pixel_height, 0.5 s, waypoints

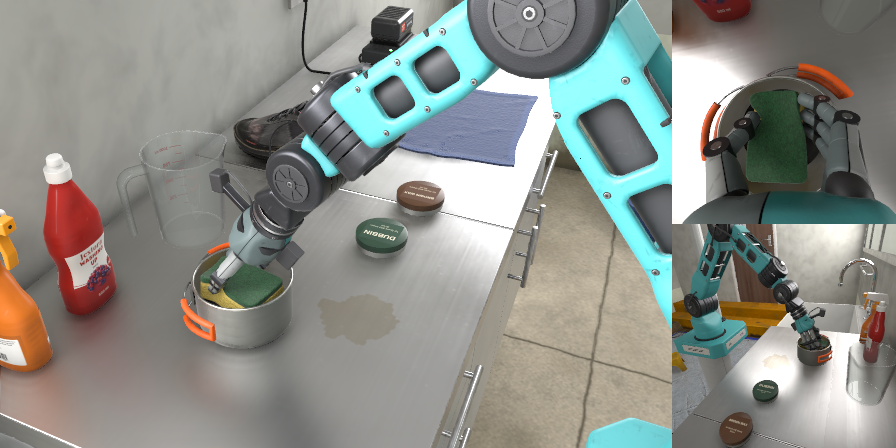R -131 549 674, -47 84 28, 51 0 86, 42, tips 0 -33 122, 19 21 124, 0 23 124, -19 24 123. Camera 619, 0 58 82, 100 0 0

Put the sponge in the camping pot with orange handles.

R233279055500500500485t500507499i500498500m500496499r500496500
